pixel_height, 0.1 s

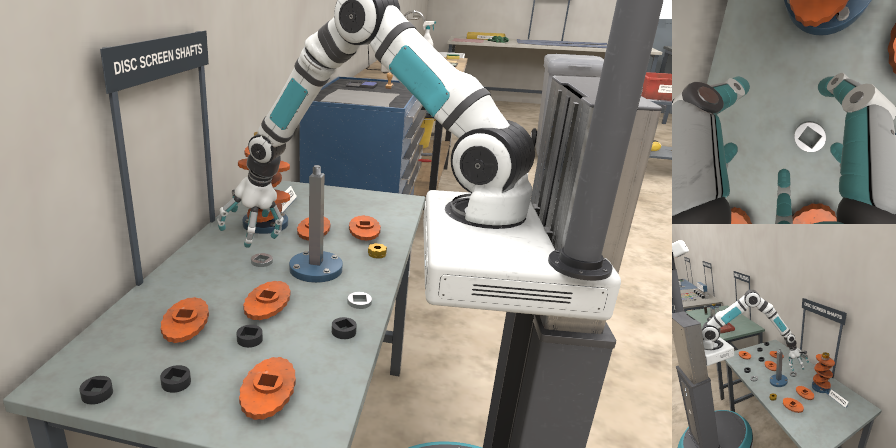R -216 603 1335, -25 93 26, 63 36 -68, 125, tips 0 -71 147, 67 -22 147, 41 57 147, -41 57 147, -67 -22 147. Base. Camera 703, 1 41 91, 100 -2 0

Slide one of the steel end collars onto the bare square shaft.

R249228085500500500501t500500500i500500499m500501499r500501499l500500499
